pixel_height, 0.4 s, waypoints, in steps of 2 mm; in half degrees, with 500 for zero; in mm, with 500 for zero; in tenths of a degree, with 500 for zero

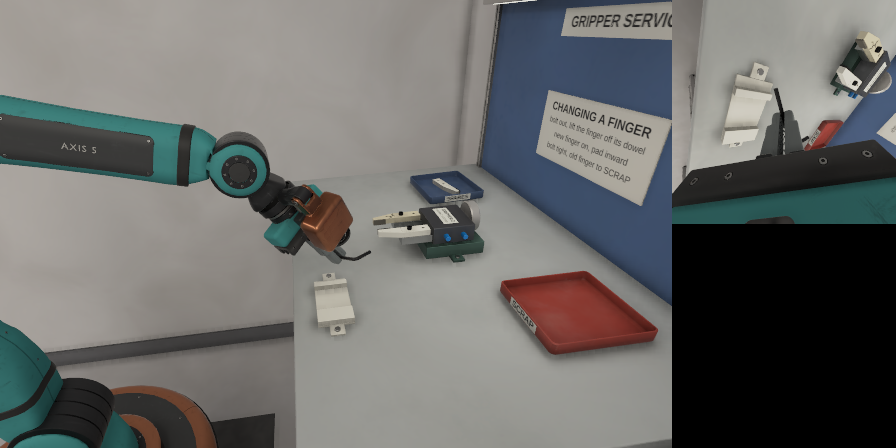R -21 354 546, 59 80 9, 56 -49 67, 4. Base. Camera 1291, -3 47 88, 100 6 0

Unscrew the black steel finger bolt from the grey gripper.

R317281449535553516496 B500500500
